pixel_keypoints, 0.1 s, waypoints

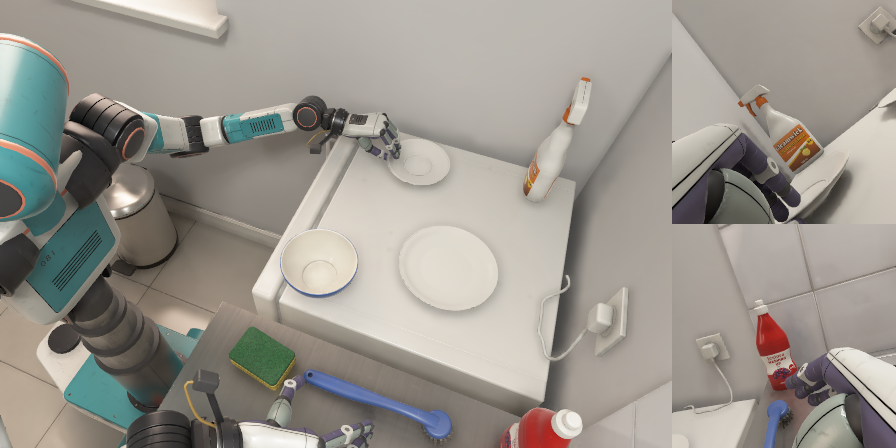R -7 244 651, 52 -22 82, 82 40 -41, 93, tips 15 -10 122, 21 103 119, 4 105 123, -13 105 119, -28 101 98. L 137 -166 1153, 67 57 47, -69 25 68, 6, tips 15 -31 122, 21 -53 121, 4 -51 123, -12 -52 120, -28 -54 107. Camera 1715, 1 -58 -81

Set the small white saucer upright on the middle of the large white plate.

R438850500461736500529806500 L524344501553397498559393502t505463482i499516493m501510495r500504500l500502500
